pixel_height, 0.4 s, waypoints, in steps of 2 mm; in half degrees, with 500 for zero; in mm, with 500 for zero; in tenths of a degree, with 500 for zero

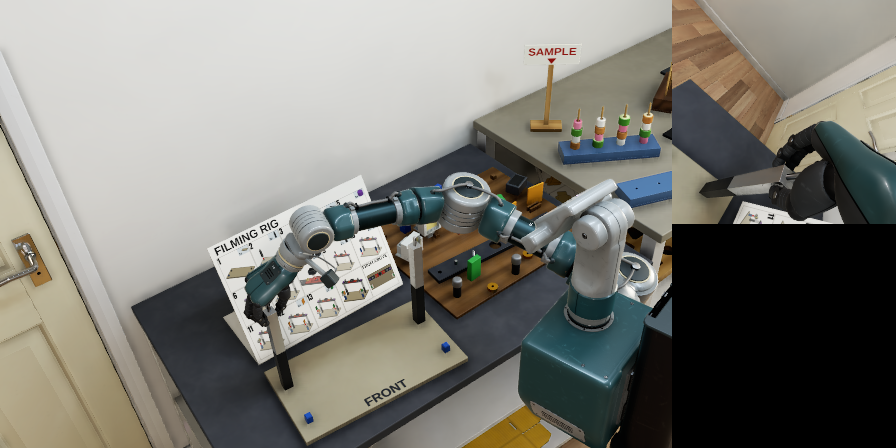R -252 1077 1023, -14 97 17, -85 -3 -52, 16, tips 14 30 124, 24 61 125, 7 61 125, -10 43 56, -22 42 50. Base. Camera 2085, -7 64 77, 99 11 0

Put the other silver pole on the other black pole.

R270317500500500500486t503525491i498490497m499486493r500499500l501500500
